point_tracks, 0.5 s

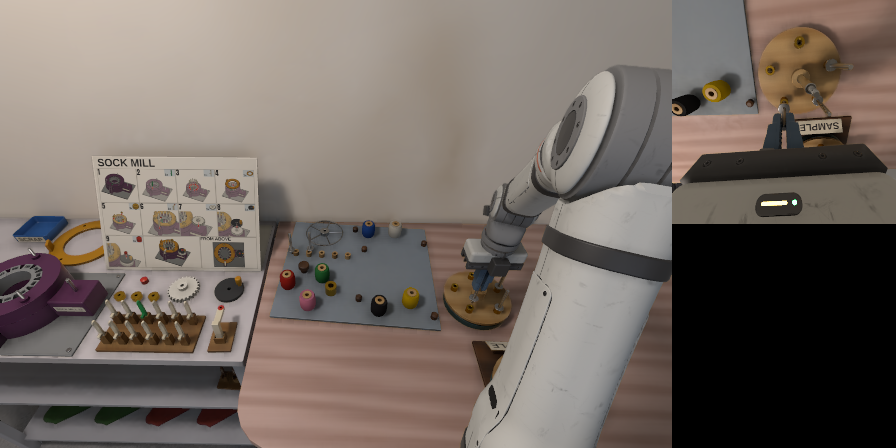R 325 136 743, 0 76 65, 100 2 -2, 6. Base. Camera 721, 0 -76 -65
0: (495.9, 245.1, 0.665)
1: (473.2, 283.0, 0.743)
2: (484.8, 283.2, 0.743)
base: (0.000, 0.000, 0.000)

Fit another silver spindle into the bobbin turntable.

0: (494.1, 249.2, 0.670)
1: (473.2, 286.4, 0.749)
2: (482.0, 286.6, 0.748)
